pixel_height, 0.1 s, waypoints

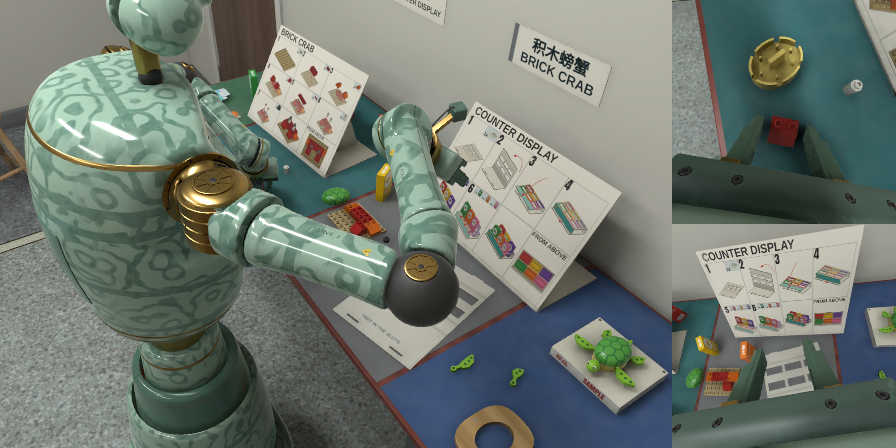R 208 629 863, 52 71 47, 67 0 -75, 44. L -213 932 1232, -7 85 52, 99 1 12, 49. Base. Camera 956, 0 66 75, 100 0 0

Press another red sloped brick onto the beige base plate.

R449172327 L257183025500500500500 B500500500
